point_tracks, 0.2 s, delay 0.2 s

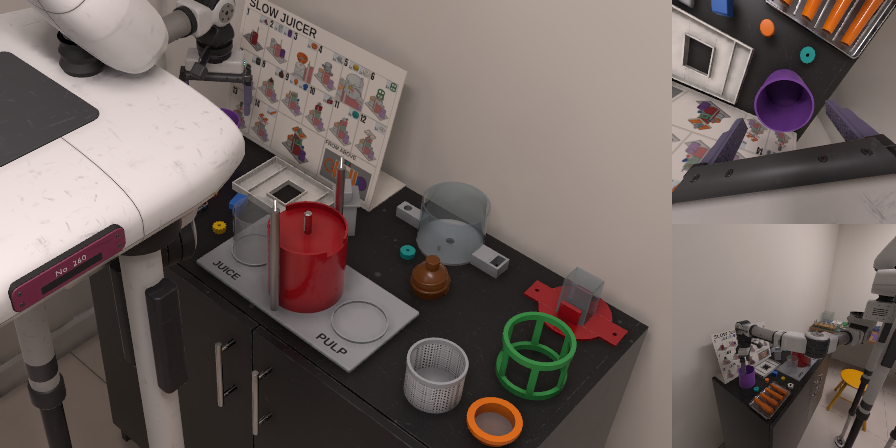R -239 -236 1976, -5 75 66, -100 -6 0, 110. Base. Camera 1267, 5 -75 -66
0: (214.1, 53.7, 1.897)
1: (248.4, 107.3, 1.976)
2: (183.8, 103.6, 1.975)
base: (0.000, 0.000, 0.000)

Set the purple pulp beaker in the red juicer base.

0: (214.4, 67.7, 1.918)
1: (248.3, 120.2, 1.997)
2: (184.4, 116.4, 1.996)
